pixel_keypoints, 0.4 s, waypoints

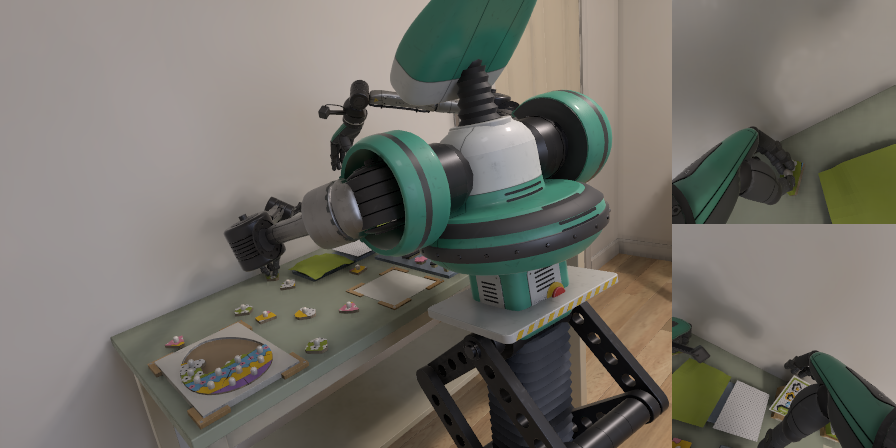R 28 -161 1344, 17 94 28, -50 -17 85, 96, tips 15 -12 123, 21 106 124, 4 106 125, -13 107 122, -28 104 102. L -185 136 1359, 17 94 28, 76 6 -65, 5, tips 15 -36 124, 23 -55 125, 6 -58 125, -10 -40 63, -22 -39 57. Base. Camera 1354, -17 -94 -28

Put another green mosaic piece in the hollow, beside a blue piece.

R502352501 L424498480435558481431558478t501495499i500503499m500503499r500499497l501499498 B500500500
